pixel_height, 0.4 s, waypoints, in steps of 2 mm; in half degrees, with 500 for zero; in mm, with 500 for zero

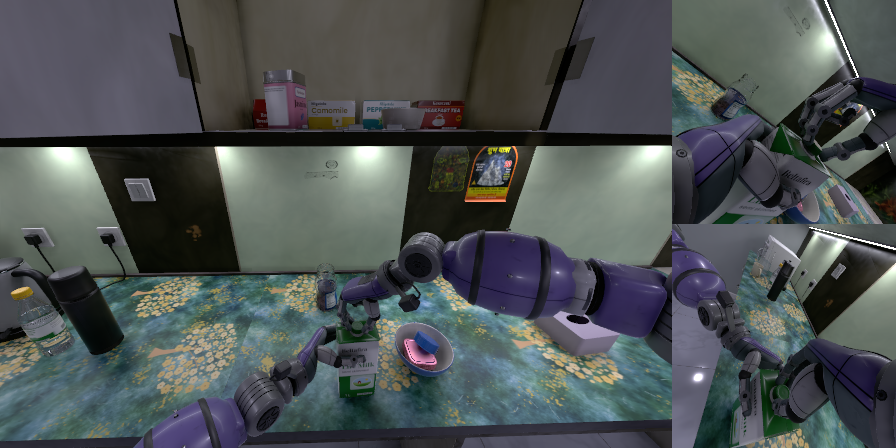R 47 396 359, 0 100 0, -89 1 46, 19, tips 15 30 124, 24 63 125, 6 65 124, -10 43 55. L 47 458 362, 99 14 10, 10 0 -100, 53, tips 14 -13 124, 21 -81 125, 4 -82 126, -13 -82 122. Camera 1411, 0 40 92, 100 0 0

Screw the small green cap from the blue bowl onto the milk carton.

R356325507500586500485t502515496i499494498m500491497r500499501 L355344476500500500485t500480497i499512499m500508499r500503500
